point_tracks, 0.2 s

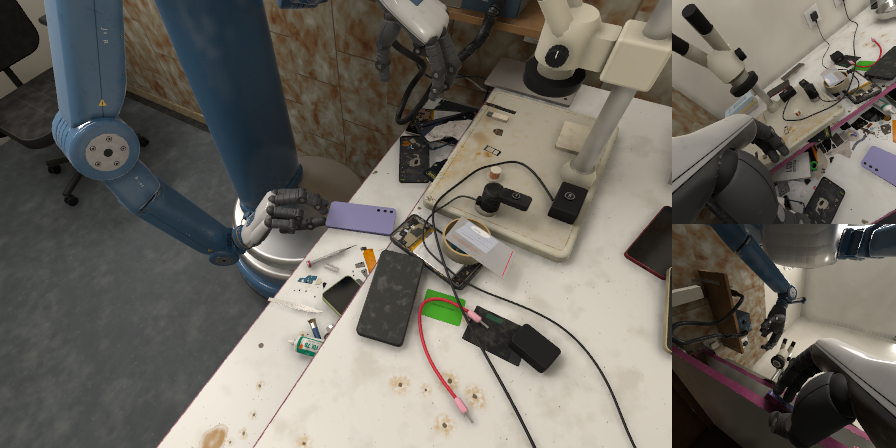R -40 -24 1027, 100 7 1, 6 -69 -72, 24, tips 21 44 176, 34 89 178, 9 90 178, -14 57 94, -30 55 85. L 155 -297 873, 9 59 81, -83 -40 38, 96, tips 22 -8 177, 34 -125 178, 9 -125 178, -14 -57 94, -31 -55 85. Camera 797, -9 -59 -80
0: (269.7, 209.5, 1.025)
1: (318.4, 219.4, 1.043)
2: (319.0, 206.6, 1.011)
3: (0.021, 0.044, 0.176)
4: (0.034, 0.089, 0.178)
5: (0.009, 0.090, 0.178)
6: (-0.014, 0.057, 0.094)
7: (-0.030, 0.055, 0.085)
10: (413.4, 24.0, 0.776)
11: (385.2, 72.5, 0.895)
12: (435.6, 87.6, 0.851)
13: (0.022, -0.008, 0.177)
14: (0.034, -0.125, 0.178)
15: (0.009, -0.125, 0.178)
16: (-0.014, -0.057, 0.094)
17: (-0.031, -0.055, 0.085)

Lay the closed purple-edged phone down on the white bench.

0: (275.7, 210.3, 1.022)
1: (324.5, 220.2, 1.040)
2: (325.3, 207.5, 1.008)
4: (0.033, 0.089, 0.178)
5: (0.008, 0.089, 0.178)
6: (-0.014, 0.057, 0.093)
10: (413.3, 23.9, 0.776)
11: (385.2, 72.6, 0.895)
12: (435.5, 87.6, 0.851)
13: (0.021, -0.007, 0.177)
14: (0.034, -0.125, 0.179)
17: (-0.030, -0.055, 0.085)
